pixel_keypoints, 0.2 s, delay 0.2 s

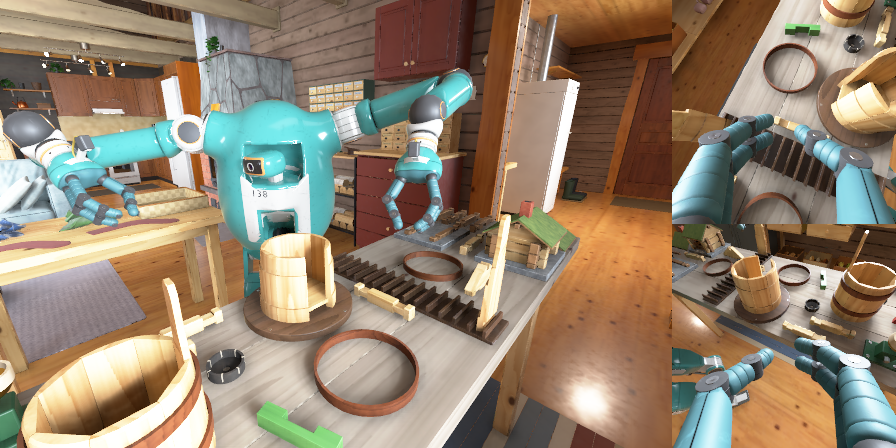R -409 -22 587, 75 67 0, -27 30 -92, 23, tips 0 -20 146, 12 19 147, -12 20 147. L 139 -2 584, -20 96 -20, -90 -10 43, 22, tips 0 20 145, 12 -19 147, -12 -19 147. Base. Camera 364, -1 -95 -31

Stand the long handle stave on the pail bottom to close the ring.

R240419499297476504275487495t500500500i500501500m500500500 L638406467613493499639499483t500500500i500499500m500500500 B500500500
